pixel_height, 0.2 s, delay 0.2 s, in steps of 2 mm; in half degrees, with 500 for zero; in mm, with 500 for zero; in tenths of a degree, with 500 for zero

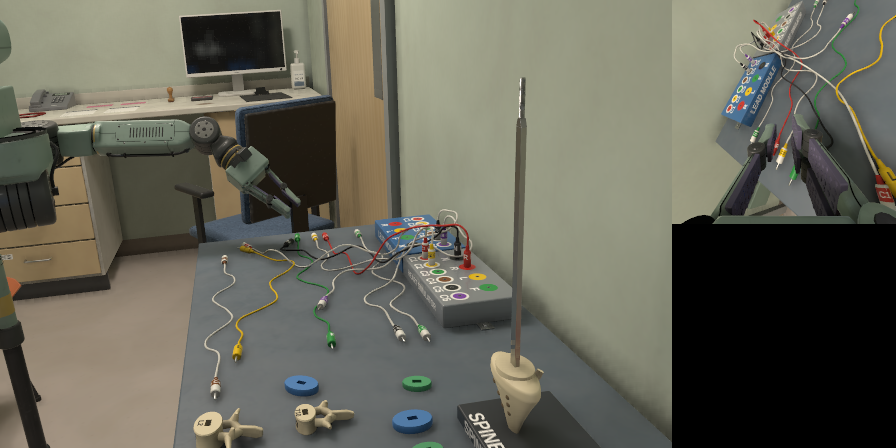R -126 362 1316, 72 59 -35, -68 54 -50, 19. Base. Camera 1221, -2 30 95, 100 6 0

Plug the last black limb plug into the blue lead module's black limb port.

R285208425521521520500 B500500500
